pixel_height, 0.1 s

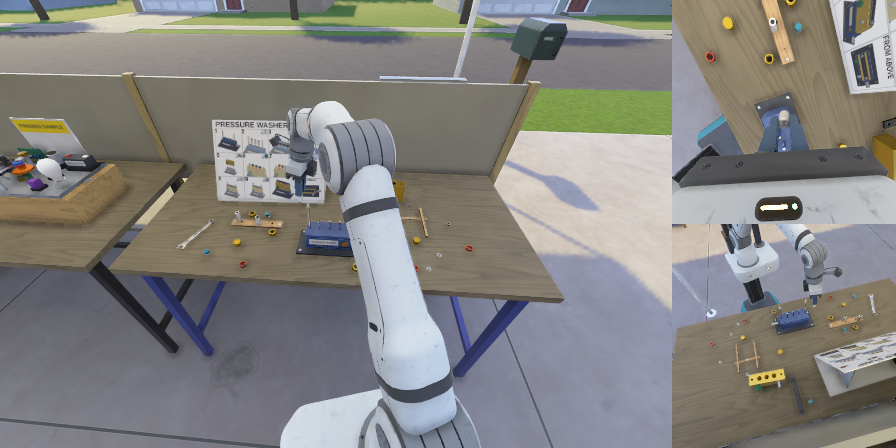R -114 499 708, -12 99 4, 32 0 95, 14. Base. Camera 703, 0 67 74, 100 0 0

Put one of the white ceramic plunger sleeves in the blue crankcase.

R316189218499488499486
